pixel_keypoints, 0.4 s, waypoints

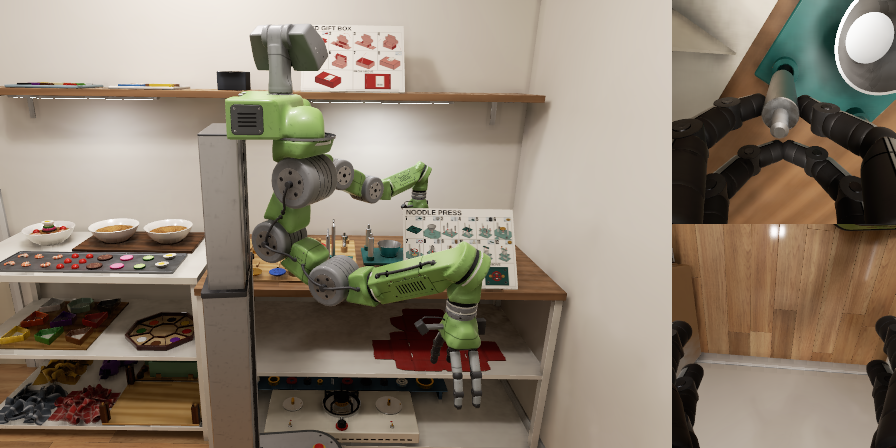R 246 321 972, -2 95 30, -12 -30 95, 126, tips 18 -74 147, 18 74 147, -18 74 147, -18 -74 147. L 331 38 1923, -1 95 30, -56 -26 78, 17, tips 18 14 147, 18 -19 147, -18 -5 142, -18 5 143. Base. Camera 1522, 1 -95 -30

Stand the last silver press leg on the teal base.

R621651500 L580471502576512499580514505t500476488i500536481m500522487r500478487 B500500500
